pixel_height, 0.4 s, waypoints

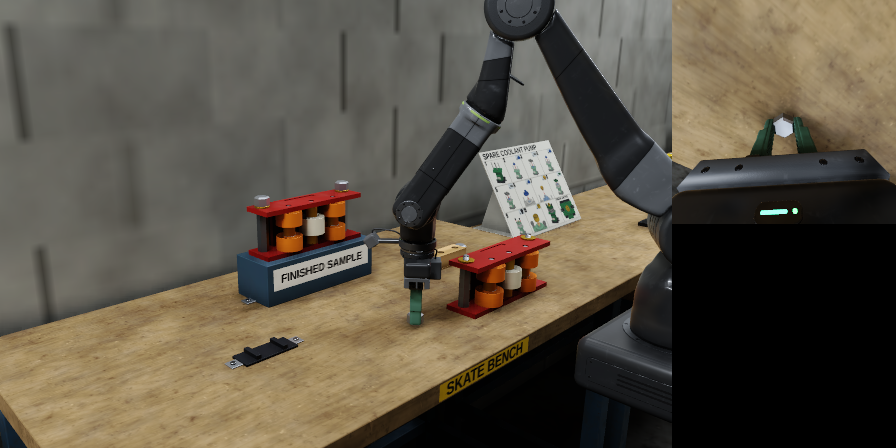R 150 487 1116, 0 100 0, 12 0 99, 28. Base. Camera 504, 0 26 96, 100 1 0

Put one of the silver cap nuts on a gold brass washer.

R418300043500488500472 B500500500
